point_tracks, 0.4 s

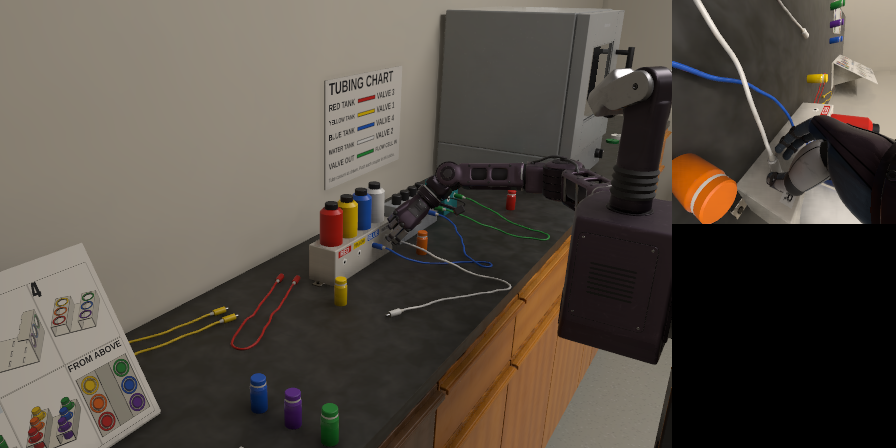R 152 30 1620, -46 54 70, -55 44 -71, 24, tips 13 21 105, 20 58 106, 5 58 106, -8 34 56, -18 33 50. Base. Camera 653, 1 -94 -35
0: (421.7, 208.6, 1.535)
1: (399.3, 231.1, 1.635)
2: (390.8, 239.1, 1.604)
3: (0.013, 0.021, 0.105)
4: (0.020, 0.058, 0.106)
5: (0.005, 0.058, 0.106)
6: (-0.008, 0.034, 0.056)
7: (-0.018, 0.033, 0.050)
base: (0.000, 0.000, 0.000)

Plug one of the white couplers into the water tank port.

0: (420.7, 211.0, 1.539)
1: (398.4, 233.3, 1.639)
2: (389.9, 241.2, 1.608)
3: (0.013, 0.022, 0.105)
4: (0.020, 0.057, 0.106)
5: (0.005, 0.057, 0.106)
7: (-0.018, 0.033, 0.051)
